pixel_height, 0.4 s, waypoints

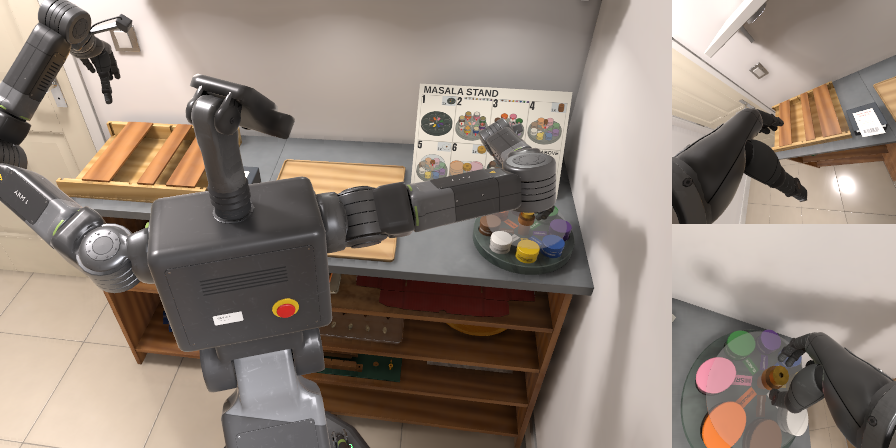R 447 945 1104, 0 100 0, 85 0 -53, 45, tips 15 17 124, 24 77 125, 6 77 125, -10 41 64, -22 39 58. L -538 588 1169, 0 100 0, 18 0 -98, 96, tips 15 12 123, 21 -106 124, 4 -106 125, -13 -107 122, -28 -104 102. Base. Camera 1053, -3 66 75, 100 5 0

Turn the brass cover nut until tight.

R540204168500500500499t501500500i500500500m500500500r500500501l501500502 L110085465 B501500500
